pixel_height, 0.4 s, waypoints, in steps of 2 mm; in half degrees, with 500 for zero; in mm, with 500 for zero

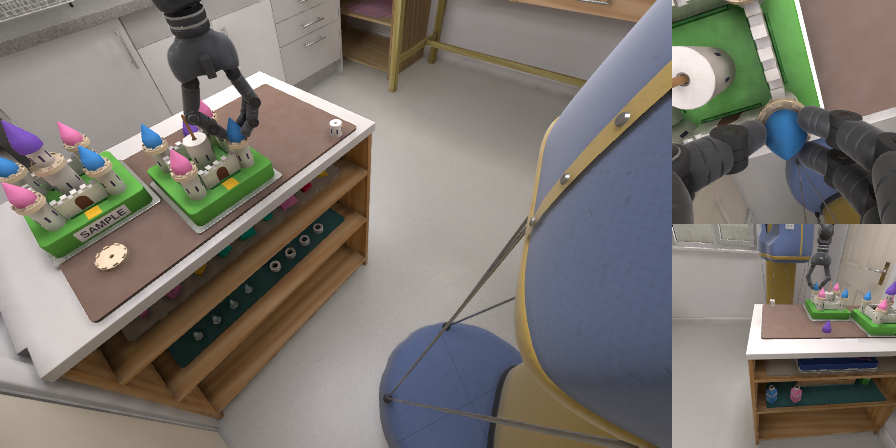R -235 352 534, 1 100 1, 89 -2 45, 23, tips 0 -25 176, 15 19 177, -15 22 178. Camera 1305, -5 79 61, 100 6 0

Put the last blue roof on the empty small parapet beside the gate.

R231126477500500500505t500497500i500503500m500503500
